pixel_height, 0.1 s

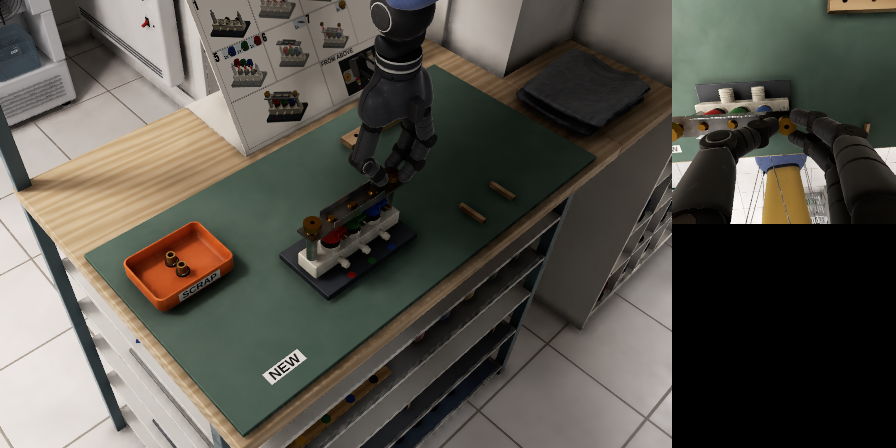R 102 658 746, 4 100 3, 80 -5 60, 11, tips 0 -17 176, 15 17 177, -15 17 178. Base. Camera 785, 3 72 69, 100 -4 0

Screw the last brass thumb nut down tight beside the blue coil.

R389169126500553500489t500519492i500487495m500487495 B500500500
